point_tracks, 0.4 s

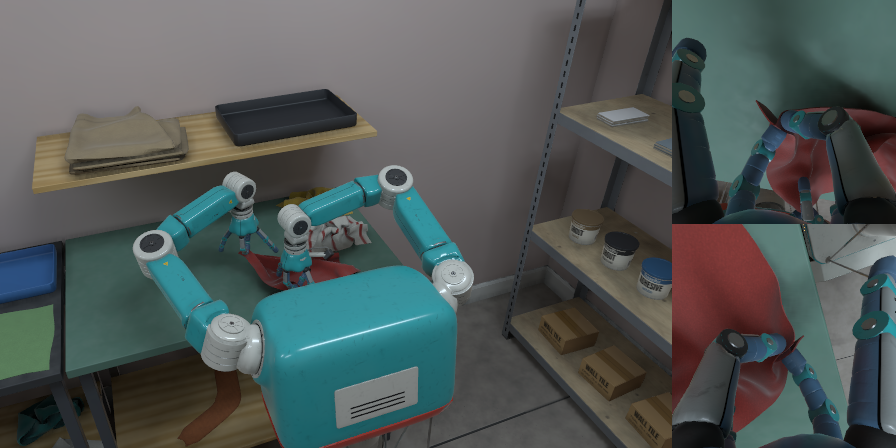R -106 170 1565, 0 83 56, -69 40 -60, 0, tips 0 -8 120, 80 0 120, 0 6 119, -75 0 122. L -259 75 1650, 0 82 58, 7 -58 81, 0, tips 0 6 120, 75 0 122, 0 -7 120, -85 0 118. Base. Camera 1858, 0 -83 -55
0: (294.7, 249.6, 1.498)
1: (299.1, 282.9, 1.571)
2: (293.7, 286.4, 1.558)
3: (0.000, -0.008, 0.120)
4: (0.080, 0.000, 0.120)
5: (0.000, 0.006, 0.119)
6: (-0.075, 0.000, 0.122)
10: (241.7, 214.7, 1.581)
11: (246.5, 246.6, 1.658)
12: (245.2, 250.9, 1.642)
13: (0.000, 0.006, 0.120)
14: (0.075, 0.000, 0.122)
15: (0.000, -0.007, 0.120)
16: (-0.085, 0.000, 0.118)
base: (0.000, 0.000, 0.000)

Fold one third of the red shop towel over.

0: (299.1, 236.8, 1.475)
1: (303.5, 270.0, 1.552)
2: (299.4, 274.2, 1.538)
3: (0.000, 0.002, 0.114)
4: (0.084, 0.000, 0.117)
5: (0.000, -0.008, 0.110)
10: (234.0, 210.5, 1.518)
11: (239.4, 242.5, 1.600)
12: (238.3, 247.1, 1.584)
13: (0.000, -0.004, 0.113)
15: (0.000, 0.010, 0.109)
16: (-0.085, 0.000, 0.117)
